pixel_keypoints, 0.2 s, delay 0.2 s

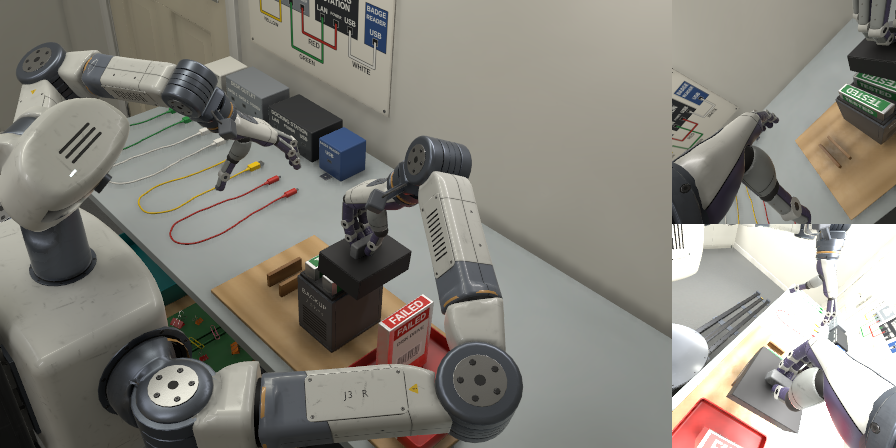R 42 31 1184, -6 79 61, -71 -46 53, 11, tips 16 32 124, 22 57 126, 4 58 125, -12 57 122, -28 54 109. L -138 -84 1331, -2 79 62, -86 29 -41, 96, tips 15 26 115, 21 -121 115, 4 -121 116, -12 -121 112, -28 -116 94. Base. Camera 998, 1 -78 -62

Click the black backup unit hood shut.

R504414536504509537495500531t501518494i498488495m500497499r500498499l500500500 L413334508386434508444408508t500500500i500500500m500500500r500500500l500499499 B500500500
